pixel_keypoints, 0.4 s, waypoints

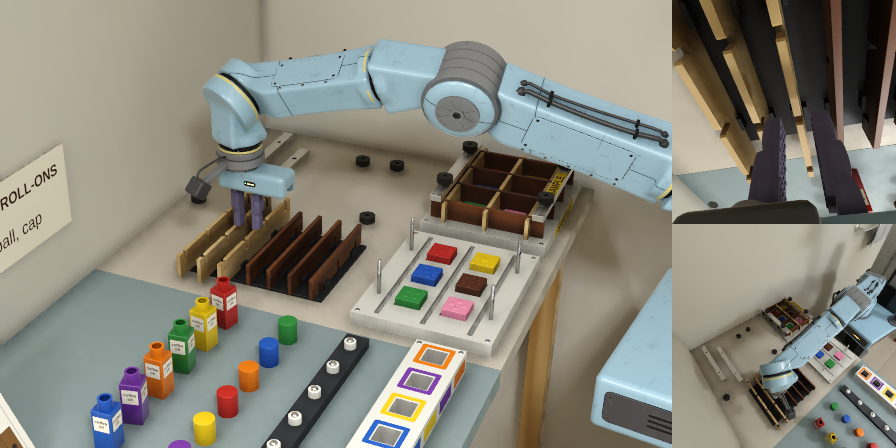R -137 -10 1647, -1 88 48, 92 19 -35, 18. Camera 855, 1 -88 -48

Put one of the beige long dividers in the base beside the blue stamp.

R403381501394487501417494501
